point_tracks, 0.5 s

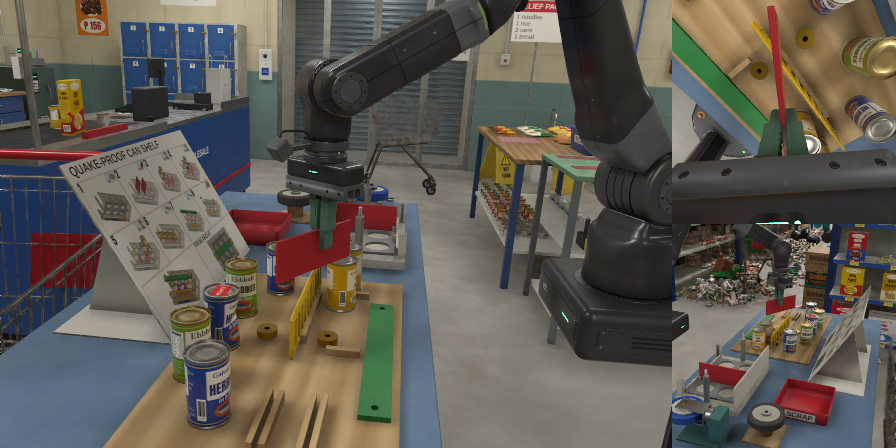R -21 23 806, -4 96 29, -78 -21 59, 4. Base. Camera 419, 4 -96 -29
0: (324.1, 159.6, 0.772)
1: (327.4, 240.2, 0.799)
2: (315.1, 236.5, 0.814)
base: (0.000, 0.000, 0.000)

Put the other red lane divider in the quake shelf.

0: (346.4, 136.6, 0.900)
1: (346.3, 206.8, 0.927)
2: (340.1, 203.9, 0.943)
